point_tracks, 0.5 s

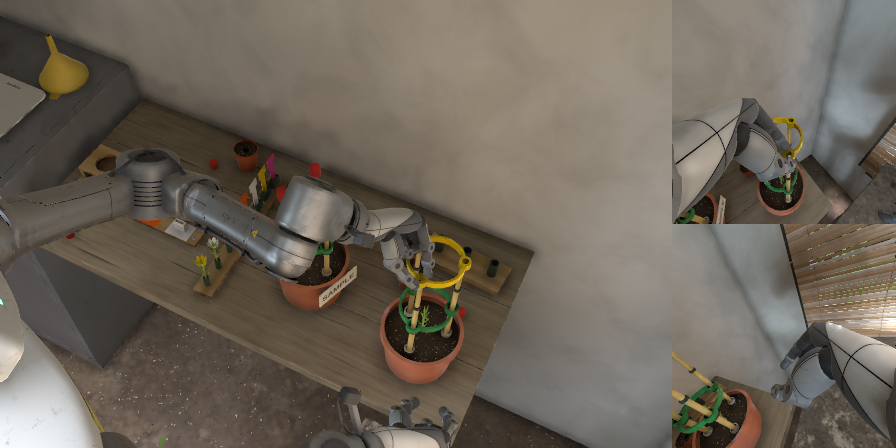R 140 279 1101, 26 -24 94, 94 29 -18, 16, tips 15 28 134, 16 73 136, 7 47 80, -11 44 71. L 131 77 1122, 40 79 46, -69 59 -42, 7, tips 15 -32 135, 17 -61 136, 7 -49 69, -11 -46 61. Base. Camera 2041, 0 -60 -80
0: (415.4, 449.8, 0.988)
1: (416.3, 403.8, 1.104)
2: (438.9, 411.8, 1.097)
3: (0.015, 0.028, 0.134)
4: (0.016, 0.073, 0.136)
5: (0.007, 0.047, 0.080)
6: (-0.011, 0.044, 0.071)
10: (391.7, 210.5, 1.067)
11: (414.7, 278.3, 1.116)
12: (426.0, 267.4, 1.128)
13: (0.015, -0.032, 0.135)
14: (0.017, -0.061, 0.136)
15: (0.007, -0.049, 0.069)
16: (-0.011, -0.046, 0.061)
base: (0.000, 0.000, 0.000)

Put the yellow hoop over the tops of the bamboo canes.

0: (415.1, 448.9, 0.988)
1: (416.2, 403.1, 1.104)
2: (438.5, 410.9, 1.097)
3: (0.015, 0.029, 0.134)
10: (390.4, 217.1, 1.074)
11: (415.7, 281.1, 1.128)
12: (423.7, 272.7, 1.136)
13: (0.016, -0.041, 0.132)
14: (0.019, -0.052, 0.133)
16: (-0.011, -0.046, 0.060)
